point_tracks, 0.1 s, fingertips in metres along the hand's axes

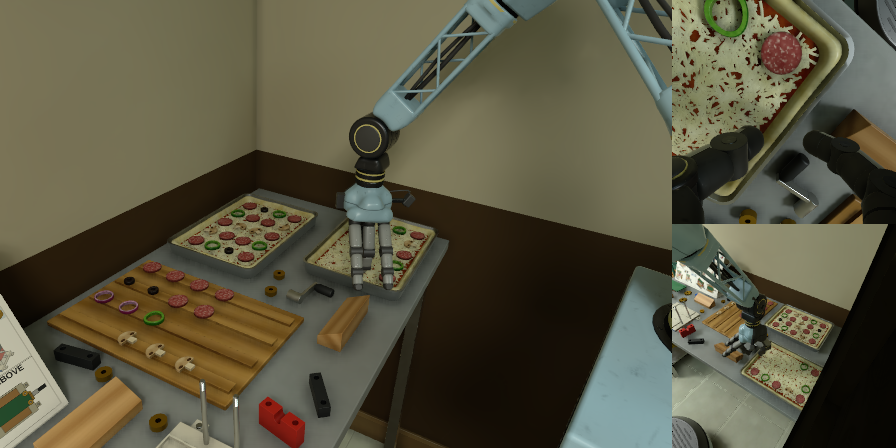R 54 73 1068, -8 90 44, 14 44 -89, 33, tips 0 -29 176, 30 125 157, 0 27 178, -30 125 157. Camera 1515, 8 -88 -46
0: (365.5, 206.6, 1.016)
1: (357.6, 250.6, 1.092)
2: (362.0, 262.7, 1.045)
3 thumb: (0.000, -0.029, 0.176)
4 index: (0.030, 0.125, 0.157)
5 middle: (0.000, 0.027, 0.178)
6 ring: (-0.030, 0.125, 0.157)

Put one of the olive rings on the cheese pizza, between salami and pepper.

0: (339.2, 204.8, 1.003)
1: (333.8, 250.2, 1.075)
2: (335.6, 260.8, 1.035)
3 thumb: (0.000, -0.028, 0.176)
4 index: (0.030, 0.124, 0.157)
5 middle: (0.000, 0.026, 0.178)
6 ring: (-0.030, 0.125, 0.156)
